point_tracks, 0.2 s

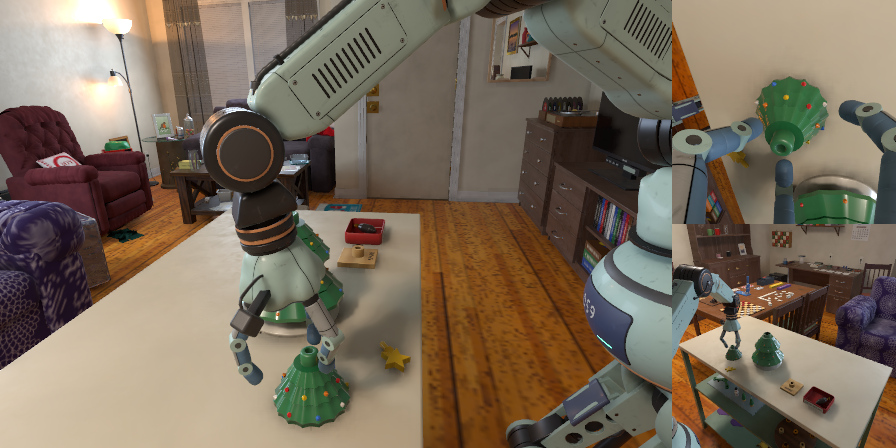R -35 153 483, 22 90 39, -72 -12 68, 67, tips 0 -31 147, 55 31 147, -26 15 147. Base. Camera 1176, -3 -94 -34
0: (277.6, 265.0, 0.436)
1: (331.4, 364.0, 0.453)
2: (282.1, 339.6, 0.512)
3: (0.000, -0.031, 0.147)
4: (0.055, 0.031, 0.147)
5: (-0.026, 0.015, 0.147)
base: (0.000, 0.000, 0.000)

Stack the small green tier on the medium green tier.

0: (296.7, 259.2, 0.442)
1: (333.5, 362.8, 0.458)
2: (287.2, 337.0, 0.511)
3: (0.000, -0.030, 0.147)
4: (0.046, 0.026, 0.147)
5: (-0.026, 0.015, 0.146)
